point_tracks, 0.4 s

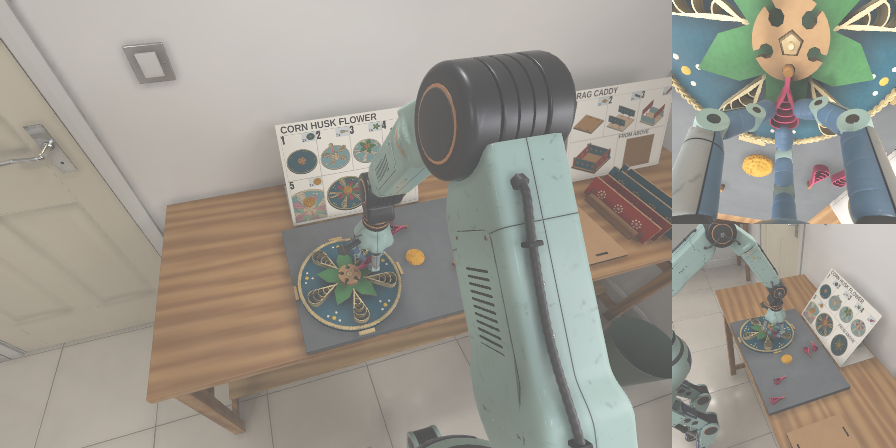R 88 93 819, 0 65 76, -11 -75 65, 20, tips 0 -17 146, 16 9 146, -16 9 146. Base. Camera 755, 0 -65 -76
0: (373.2, 229.5, 0.728)
1: (370.5, 265.6, 0.806)
2: (367.7, 252.8, 0.832)
3: (0.000, -0.017, 0.146)
4: (0.016, 0.009, 0.146)
5: (-0.016, 0.009, 0.146)
base: (0.000, 0.000, 0.000)

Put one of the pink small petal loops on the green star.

0: (372.9, 231.9, 0.735)
1: (369.7, 265.0, 0.817)
2: (368.0, 256.9, 0.834)
3: (0.000, -0.009, 0.143)
4: (0.006, 0.003, 0.141)
5: (-0.006, 0.003, 0.141)
